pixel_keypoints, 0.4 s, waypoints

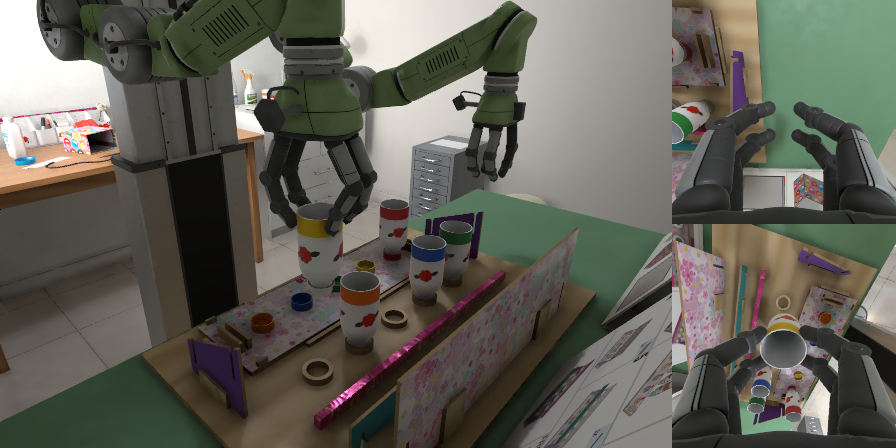R -19 -11 507, 2 92 39, -89 -17 43, 34, tips 19 -26 146, 18 25 146, -18 24 146, -18 -25 146. L 301 -105 879, 1 92 40, 70 -29 65, 19, tips 18 18 146, 18 -17 146, -18 -18 146, -18 17 146. Base. Camera 1257, -1 -92 -40

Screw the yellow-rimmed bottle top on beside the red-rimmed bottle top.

R507282665520422685493426619t500507498i500489497m500489497r500511497 L659326500657416502645422498t500500499i500500500m500500500r500500500 B500500500
